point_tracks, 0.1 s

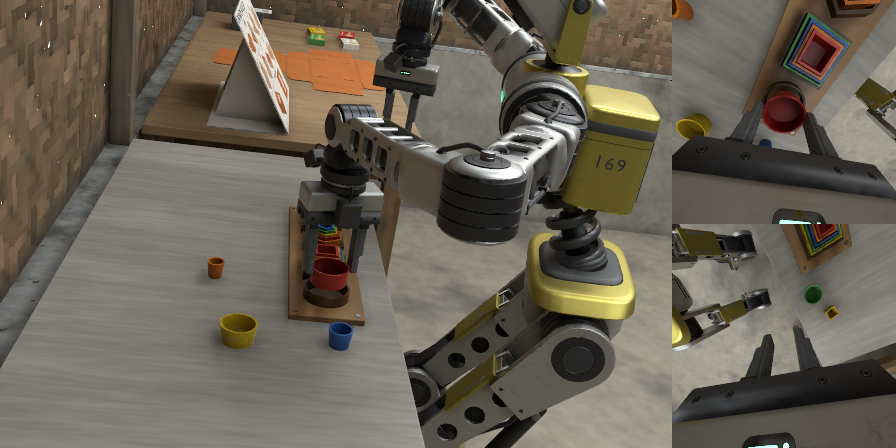R 113 -180 1463, -14 90 40, -97 -21 14, 30. L -7 58 1152, -14 91 40, 94 -1 33, 57. Base. Camera 581, 14 -91 -40
0: (407.7, 62.0, 1.415)
1: (409.4, 128.6, 1.460)
2: (383.0, 123.3, 1.467)
10: (341.8, 186.9, 1.103)
11: (354.7, 262.4, 1.164)
12: (305.1, 263.6, 1.139)
base: (0.000, 0.000, 0.000)

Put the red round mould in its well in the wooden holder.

10: (341.2, 190.2, 1.106)
11: (353.3, 265.4, 1.166)
12: (305.6, 266.6, 1.141)
